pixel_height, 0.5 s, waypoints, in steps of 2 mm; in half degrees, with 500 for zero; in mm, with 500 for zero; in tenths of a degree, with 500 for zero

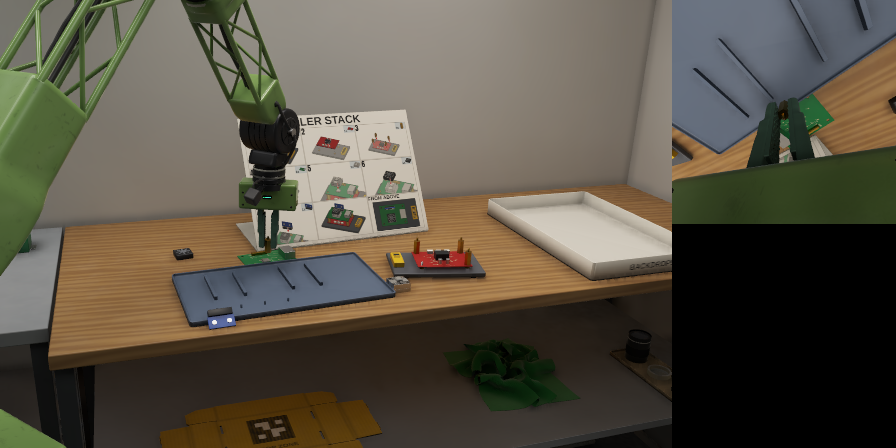R -126 529 1343, -2 100 -4, -100 -2 4, 12. Base. Camera 1402, 1 33 94, 100 -2 0

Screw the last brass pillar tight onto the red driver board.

R312246438502428502494
